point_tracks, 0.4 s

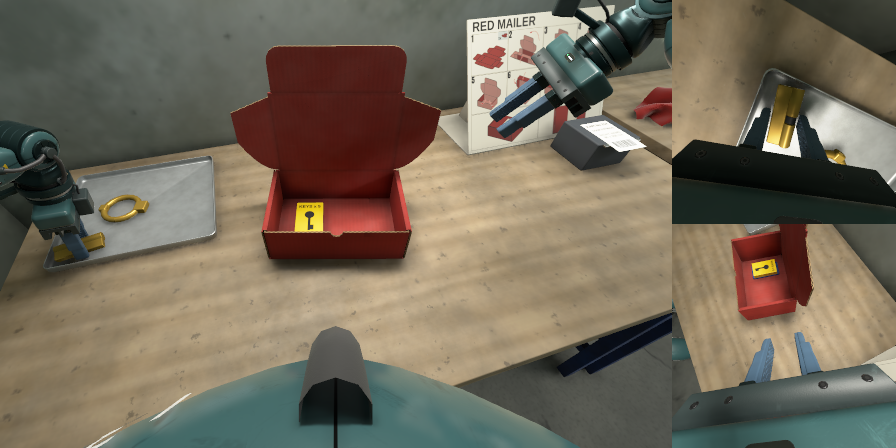R 266 -164 503, -62 46 64, 0 -81 59, 30. L -482 37 597, -16 72 68, -47 -66 59, 37. Base. Head 0 48. Camera 1266, 0 -67 -74
0: (587.2, 59.7, 0.426)
1: (507.5, 129.8, 0.488)
2: (497.6, 110.2, 0.518)
10: (50.9, 193.0, 0.516)
11: (79.8, 232.5, 0.614)
12: (79.4, 253.7, 0.580)
base: (0.000, 0.000, 0.000)
head: (-0.001, 0.837)

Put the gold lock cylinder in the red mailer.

0: (587.3, 59.6, 0.426)
1: (507.5, 129.6, 0.488)
2: (497.6, 110.0, 0.518)
10: (49.6, 191.3, 0.513)
11: (78.8, 232.8, 0.609)
12: (78.4, 250.6, 0.581)
head: (0.000, 0.836)
